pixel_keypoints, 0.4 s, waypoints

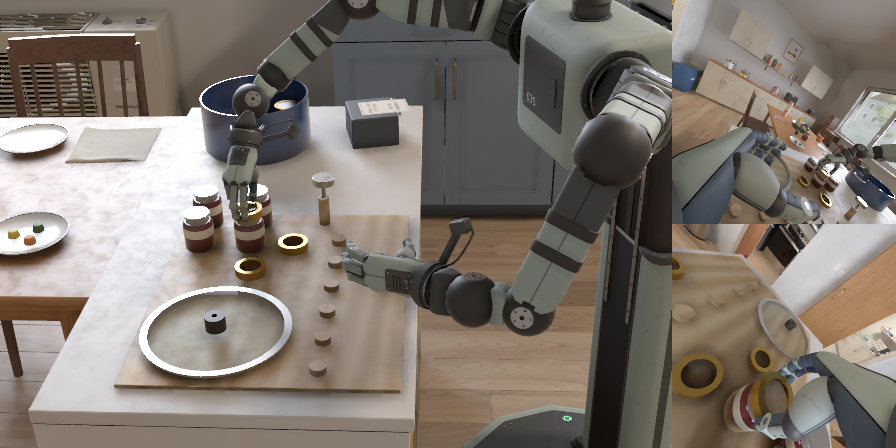R -169 -30 1888, 5 88 48, -28 47 -84, 50, tips 13 8 105, 21 69 106, 6 70 105, -8 36 46. L 62 33 1438, -10 -36 93, 99 -9 7, 71, tips 12 2 104, 17 -81 105, 4 -81 105, -11 -81 102. Base. Camera 1792, -5 -87 -49

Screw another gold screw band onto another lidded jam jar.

R405390501416466498406486505t504540489i498479496m498479494r500500500 L555582501573527501509537500t500500500i500499500m500500500r500500500 B500500500
